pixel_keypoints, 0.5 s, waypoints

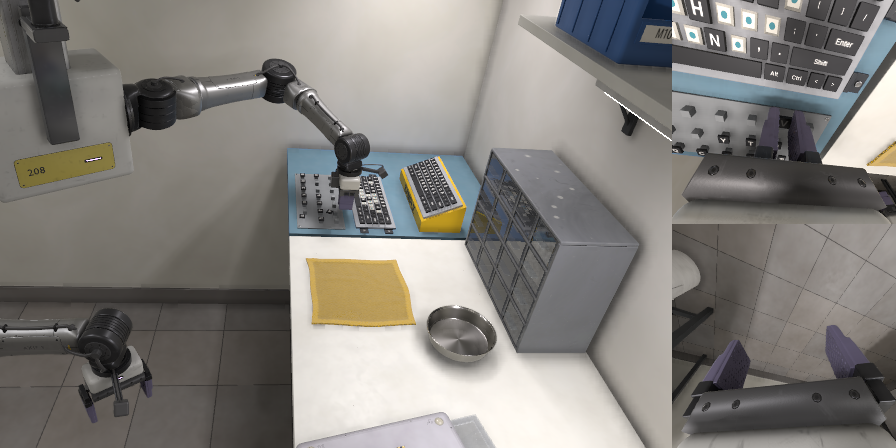R -422 340 1038, -9 83 55, -79 28 -55, 94. L 27 -60 1530, -10 83 55, 9 56 -82, 15. Camera 1591, 9 -83 -55

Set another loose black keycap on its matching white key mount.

R275696500 L529392558524447560523443551
